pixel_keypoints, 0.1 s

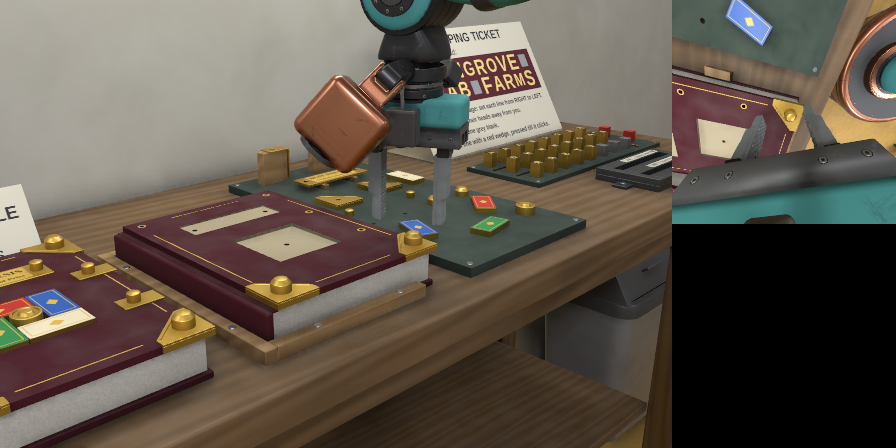R 77 -15 796, 1 95 32, 94 10 -32, 54. Base. Camera 315, -1 -95 -32

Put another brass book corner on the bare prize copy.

R554293560525446566581461548 B500500500
